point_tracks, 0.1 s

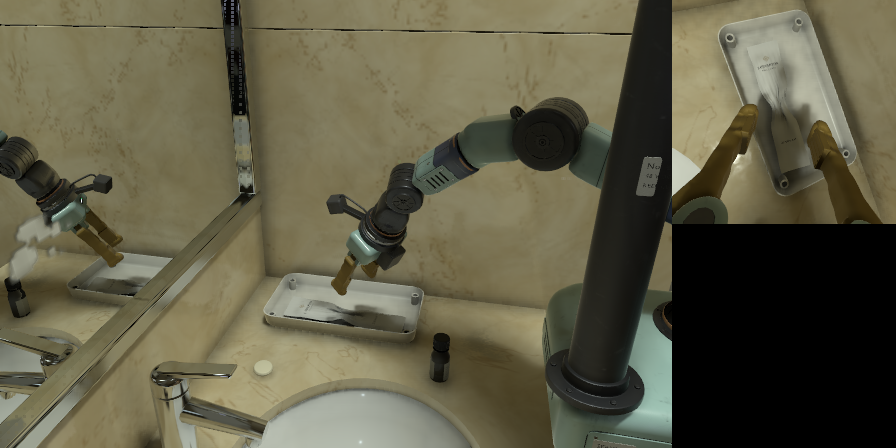R 32 85 945, -28 60 75, 74 -36 57, 53. Camera 594, -2 -90 -43
0: (379.3, 232.0, 0.855)
1: (338.5, 283.9, 0.925)
2: (370.1, 265.7, 0.966)

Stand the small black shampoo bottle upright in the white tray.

0: (388.2, 241.2, 0.824)
1: (350.9, 290.5, 0.905)
2: (392.5, 277.3, 0.931)
